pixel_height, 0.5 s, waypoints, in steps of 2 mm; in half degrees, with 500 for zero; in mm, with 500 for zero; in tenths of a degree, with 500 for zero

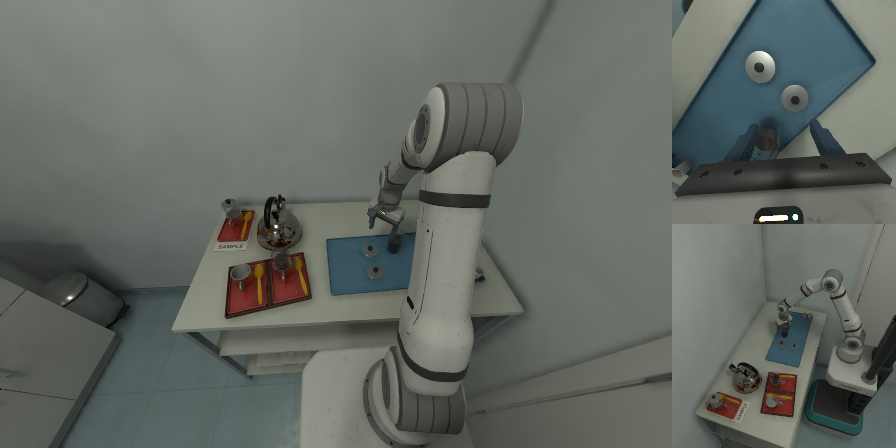R 165 598 541, 0 100 0, -79 0 61, 73. Base. Camera 1571, 0 72 69, 100 0 0

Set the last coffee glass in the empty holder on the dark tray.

R398227485500500499500 B500500500
